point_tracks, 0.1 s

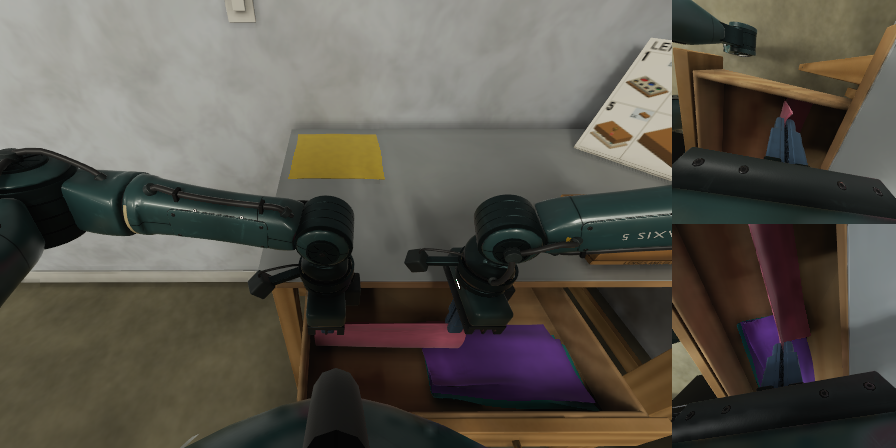R 189 158 469, 0 73 69, 0 -69 73, 2. L -13 159 470, -1 73 69, 0 -69 73, 2. Base. Head 0 43. Camera 1283, 0 -73 -68
0: (478.7, 276.5, 0.386)
1: (455.6, 328.4, 0.461)
2: (451.5, 315.4, 0.477)
10: (325.8, 277.2, 0.387)
11: (326.9, 315.9, 0.478)
12: (326.6, 328.8, 0.462)
base: (0.000, 0.000, 0.000)
head: (0.000, 0.751)

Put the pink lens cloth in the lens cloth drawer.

0: (480.0, 287.0, 0.384)
1: (456.6, 337.6, 0.458)
2: (452.2, 323.1, 0.476)
10: (325.9, 288.2, 0.385)
11: (326.9, 324.9, 0.476)
12: (326.7, 337.1, 0.461)
